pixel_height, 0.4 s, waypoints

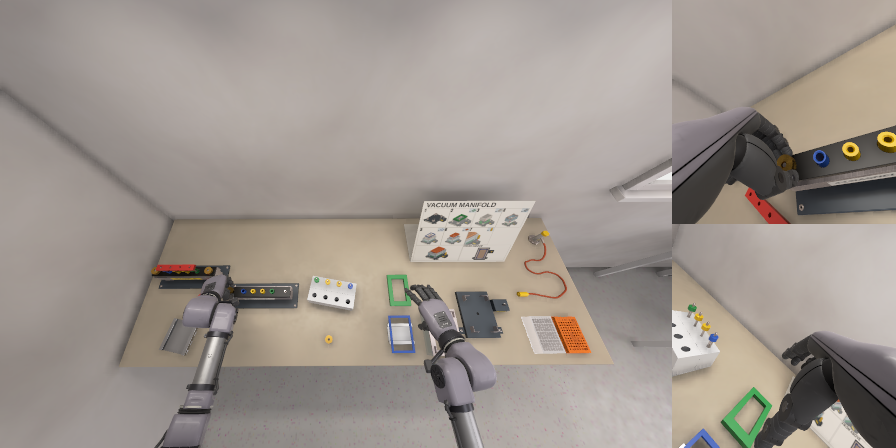R 255 759 100, -9 94 33, -25 -34 91, 96, tips 15 -12 123, 26 105 124, 5 106 125, -16 106 122, -40 102 103. L -398 862 176, 0 100 -1, 33 -1 -94, 19, tips 16 -29 124, 22 -62 125, 5 -64 125, -12 -41 57, -27 -38 53. Base. Head 0 62. Camera 968, 0 88 47, 100 0 0

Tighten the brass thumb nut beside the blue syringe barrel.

R414307208500500500500t500500500 L229289106501604499485t501480493i499508498m500510496r500500500l500499498 B500500500
